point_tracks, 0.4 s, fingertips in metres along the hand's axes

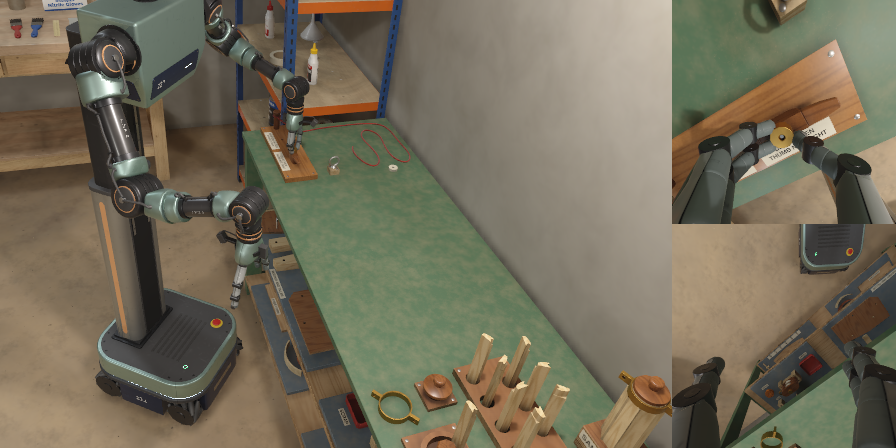R -213 143 1485, -9 78 62, 34 -56 75, 126, tips 0 -75 146, 12 74 147, -12 74 147. L -155 -275 2201, -9 78 62, -23 59 -77, 16, tips 0 17 145, 12 -17 146, -12 -16 146. Base. Camera 1246, 9 -78 -62
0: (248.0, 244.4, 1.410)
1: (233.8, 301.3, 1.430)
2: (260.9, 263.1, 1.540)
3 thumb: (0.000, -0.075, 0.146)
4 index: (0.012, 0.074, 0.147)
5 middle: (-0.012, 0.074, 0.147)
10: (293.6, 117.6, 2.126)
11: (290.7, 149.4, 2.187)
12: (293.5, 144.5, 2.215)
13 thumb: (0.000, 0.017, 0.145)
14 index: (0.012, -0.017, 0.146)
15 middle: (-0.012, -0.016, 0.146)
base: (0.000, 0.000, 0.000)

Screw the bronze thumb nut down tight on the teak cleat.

0: (247.9, 244.5, 1.410)
1: (233.8, 301.4, 1.430)
2: (260.9, 263.2, 1.540)
10: (293.0, 117.5, 2.127)
11: (288.7, 147.3, 2.198)
12: (294.2, 146.5, 2.205)
13 thumb: (0.000, 0.001, 0.139)
14 index: (0.012, -0.003, 0.142)
15 middle: (-0.012, -0.005, 0.142)
